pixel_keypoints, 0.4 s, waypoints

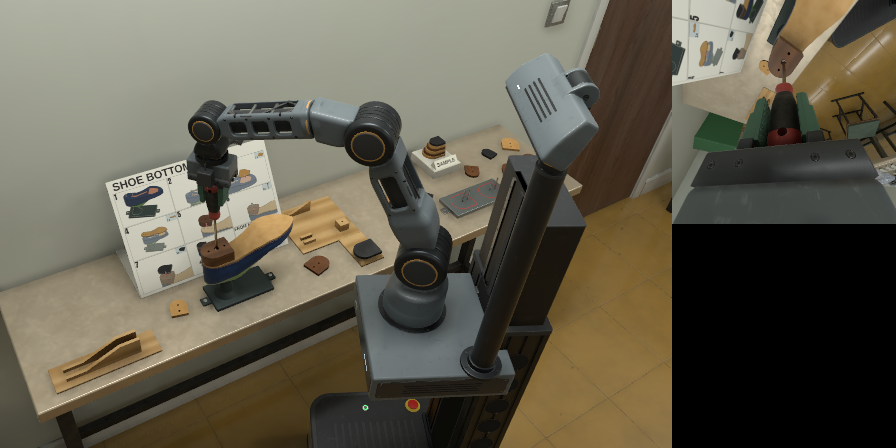R -269 -63 1485, -7 76 65, 97 22 -14, 32. Base. Camera 1293, 7 -74 -67

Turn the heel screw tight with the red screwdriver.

R378393500378454503380463499 B500500500
